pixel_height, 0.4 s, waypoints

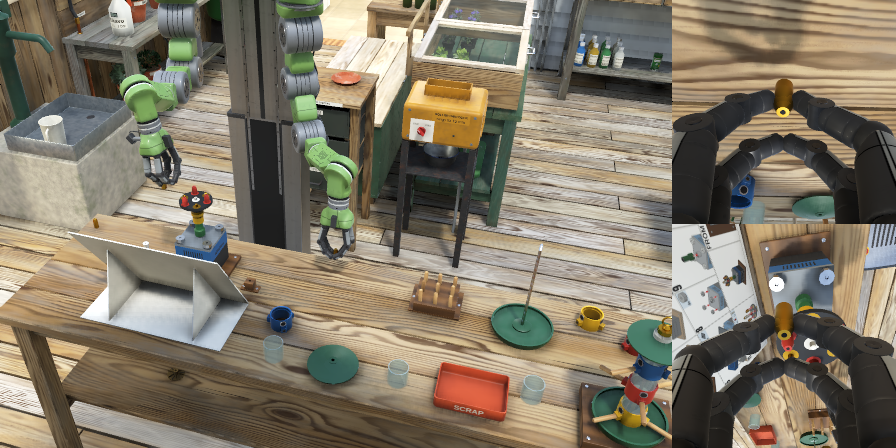R -449 951 1534, 17 98 -7, 38 -1 92, 10, tips 18 -12 147, 18 13 147, -18 6 144, -18 -6 143. L 12 1182 1511, -5 98 -19, 96 0 -27, 10, tips 18 12 146, 18 -14 146, -18 -6 143, -18 6 143. Base. Camera 1270, 1 58 81, 100 -1 0

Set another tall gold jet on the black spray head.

R186182299499487499490t500510496i500487494m500495498r500505498 L334252088500500500490t500490496i500513495m500505498r500495498 B500500500
